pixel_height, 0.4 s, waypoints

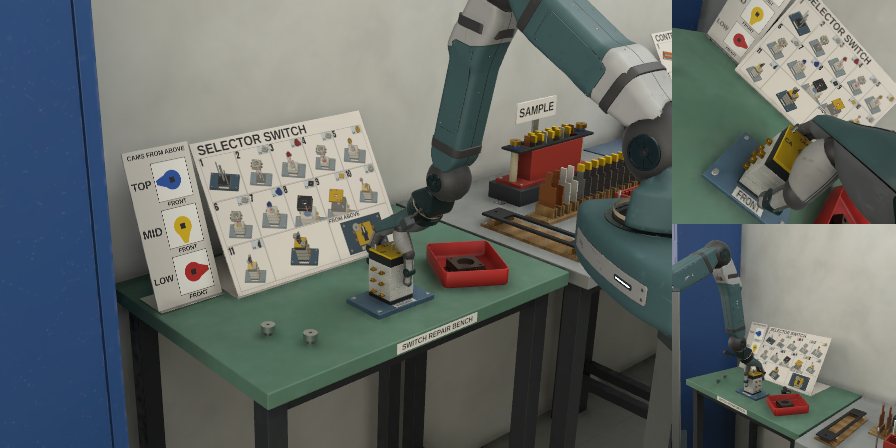R 105 697 1591, -2 100 1, -63 -2 78, 66, tips 14 6 124, 24 87 126, 6 87 126. Base. Camera 757, 0 36 93, 100 0 0

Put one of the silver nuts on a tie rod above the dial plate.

R391265069500500500504t501498500i500503500m500503500 B500500500
